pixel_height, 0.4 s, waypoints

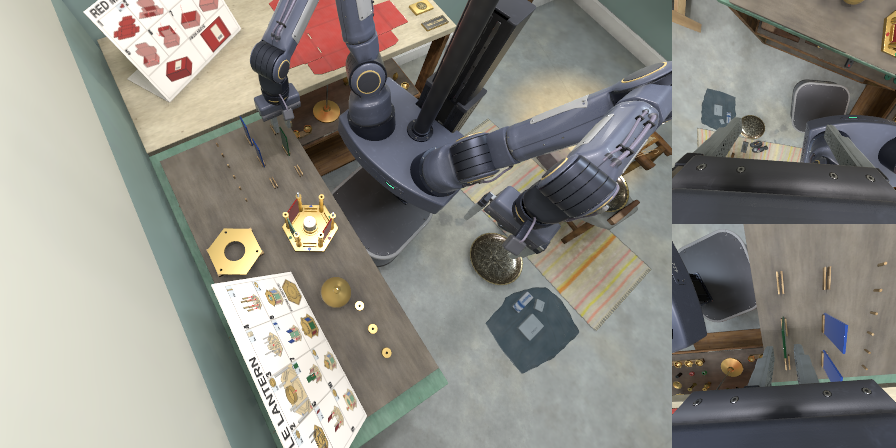R -119 764 574, 0 100 0, -87 0 -50, 26. L 363 603 198, 0 100 0, -71 0 71, 110. Base. Camera 908, 5 94 33, 100 -5 0

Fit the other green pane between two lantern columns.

R282132110500500500500 L492233305 B500500500
